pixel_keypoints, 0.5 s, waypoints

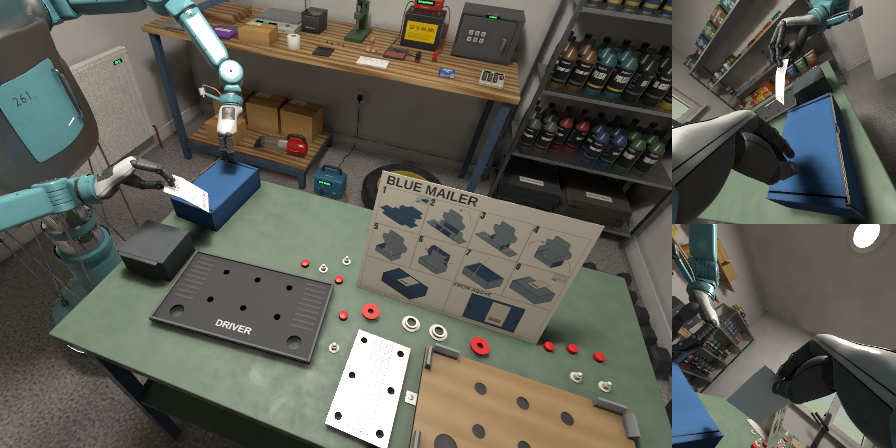R -392 -95 823, 80 23 55, 54 -68 -49, 0, tips 15 44 124, 21 55 125, 4 56 124. L -314 -200 1029, -10 80 59, -15 -60 79, 4, tips 15 -37 125, 21 -58 125, 4 -54 125. Base. Camera 1540, 6 -71 -70

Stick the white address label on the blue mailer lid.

R307373609353415569355408567t501506498i500495498m500498499 L396345483401403487401406493t501484496i500511498m500506499 B500500500
